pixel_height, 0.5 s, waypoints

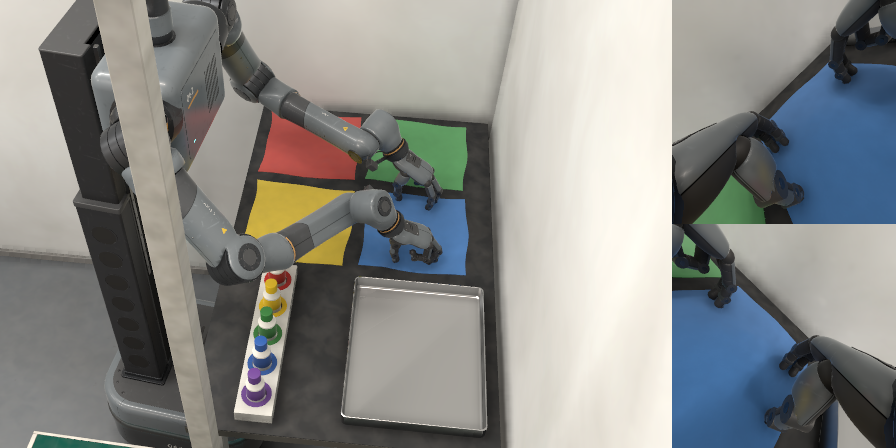R 214 1476 1255, 1 100 0, 100 -1 7, 59, tips 17 9 123, 27 85 124, 6 85 124, -13 40 67. L 230 1476 1443, 1 100 -1, -96 1 27, 60, tips 17 -9 124, 27 -85 125, 6 -85 124, -13 -40 67. Base. Camera 1492, 2 74 68, 100 -2 0

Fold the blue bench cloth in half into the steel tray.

R411257012500500500482t500506500i499494500m500495500r500500500 L413200012500500501481t500495500i500505500m500505500r500500499 B500500500
